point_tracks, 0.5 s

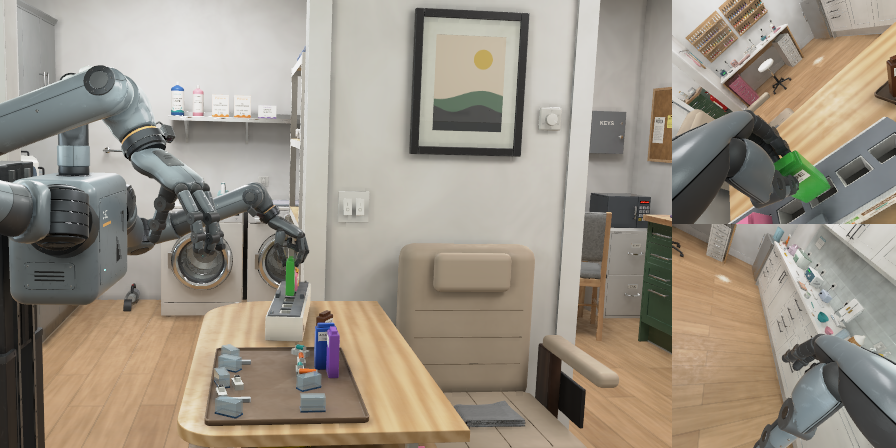R -226 22 1056, -3 99 14, 86 9 -51, 96, tips 17 -13 122, 29 106 123, 6 107 125, -18 107 121. L -131 109 2066, 1 99 10, -100 1 2, 18, tips 17 -29 123, 25 -64 125, 6 -64 124, -14 -42 57. Base. Camera 1424, 3 -99 -13
0: (182.1, 156.4, 1.039)
1: (153.8, 233.6, 1.085)
2: (212.4, 241.8, 1.026)
3: (0.017, -0.013, 0.122)
4: (0.029, 0.106, 0.123)
5: (0.006, 0.107, 0.125)
6: (-0.018, 0.107, 0.121)
10: (289.3, 219.3, 2.054)
11: (283.4, 260.5, 2.067)
12: (296.5, 260.4, 2.066)
13: (0.017, -0.029, 0.123)
14: (0.025, -0.064, 0.125)
15: (0.006, -0.064, 0.124)
16: (-0.014, -0.042, 0.057)
base: (0.000, 0.000, 0.000)

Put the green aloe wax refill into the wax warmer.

0: (182.1, 156.4, 1.039)
1: (153.8, 233.7, 1.085)
2: (212.4, 241.8, 1.026)
10: (288.0, 226.3, 2.055)
11: (284.9, 267.4, 2.068)
12: (292.9, 267.3, 2.068)
13: (0.020, -0.054, 0.115)
14: (0.024, -0.051, 0.121)
15: (0.006, -0.051, 0.119)
16: (-0.013, -0.042, 0.058)
